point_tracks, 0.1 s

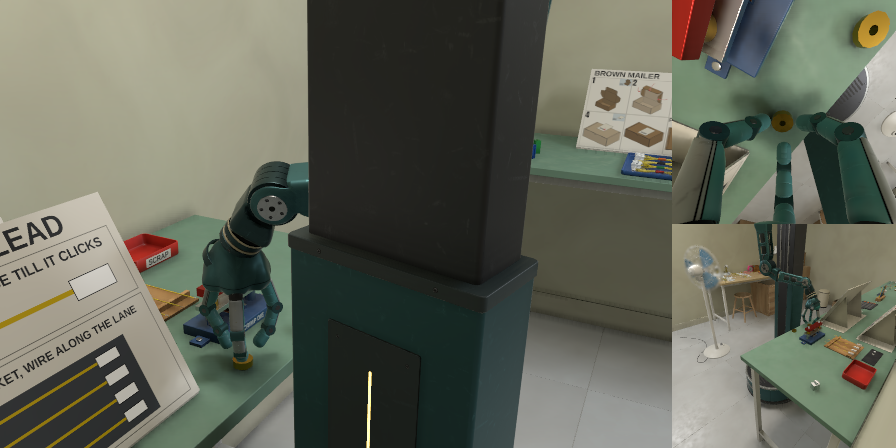R -134 171 922, 3 95 32, 90 12 -42, 34, tips 0 -27 153, 21 12 152, -21 12 152. Base. Camera 514, 1 -94 -34
0: (235.6, 264.6, 0.884)
1: (226.3, 338.0, 0.934)
2: (257.8, 345.5, 0.911)
3: (0.000, -0.027, 0.153)
4: (0.021, 0.012, 0.152)
5: (-0.021, 0.012, 0.152)
base: (0.000, 0.000, 0.000)

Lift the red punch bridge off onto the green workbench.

0: (231.8, 230.4, 0.881)
1: (216.5, 303.0, 0.941)
2: (262.2, 315.5, 0.898)
3: (0.000, -0.044, 0.153)
4: (0.037, 0.021, 0.152)
5: (-0.038, 0.022, 0.152)
